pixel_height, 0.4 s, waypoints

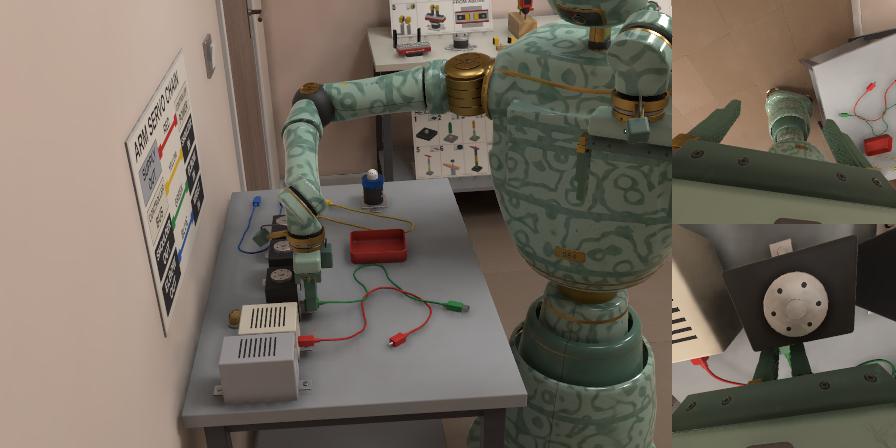R -95 793 1195, 0 100 0, -2 0 100, 15. L 369 481 935, 0 100 0, -84 0 54, 110. Base. Camera 829, -3 47 88, 100 6 0

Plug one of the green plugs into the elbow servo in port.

R304300036501500498485 L625198347500500500500 B500500500
